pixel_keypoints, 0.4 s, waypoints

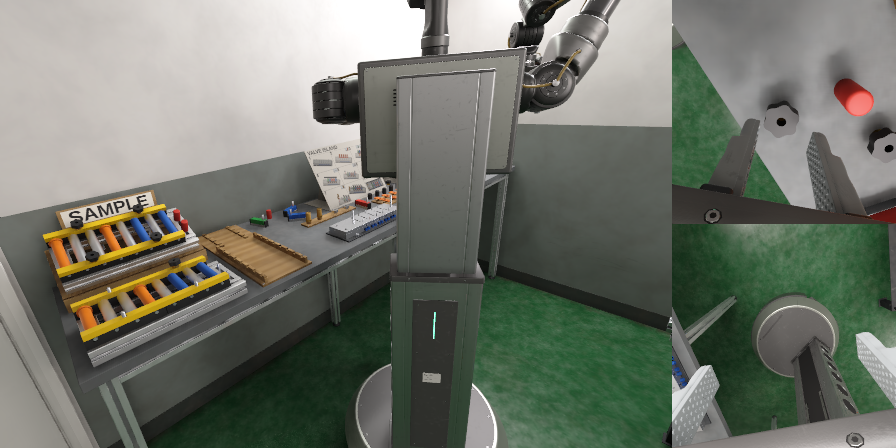R 568 -361 1056, 7 92 38, 68 23 -70, 110. L 376 -132 1496, 7 92 38, -6 -37 93, 39. Base. Camera 525, -7 -92 -38

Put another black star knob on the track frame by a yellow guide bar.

R683265500 L583428509581464508585470508 B500500500
